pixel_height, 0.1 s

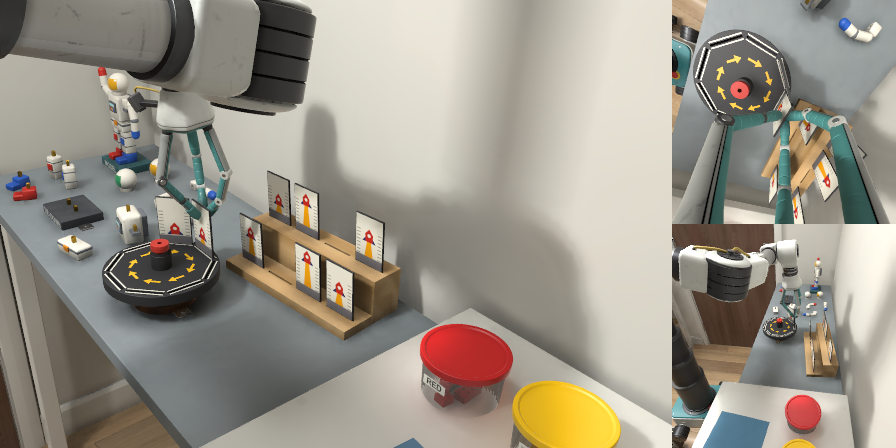R -191 454 932, 8 99 8, 77 -11 63, 3, tips 0 -10 199, 6 5 199, -5 5 199. Base. Camera 583, 2 45 89, 100 -4 0

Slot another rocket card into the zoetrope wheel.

R202200144501497500505t500496500i504502500m496502500 B500500500
